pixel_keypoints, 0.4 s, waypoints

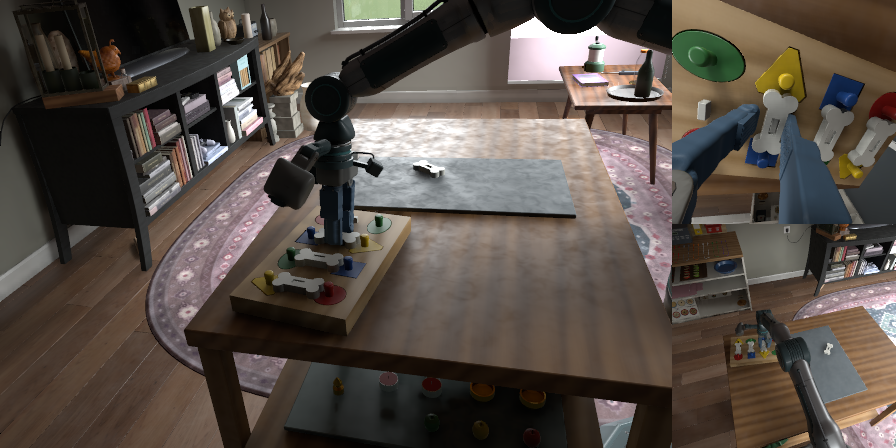R -2 23 967, 2 93 36, -41 33 -85, 32. Base. Camera 529, -8 -88 -47

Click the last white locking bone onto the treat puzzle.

R511381530517469529507482530 B501501500
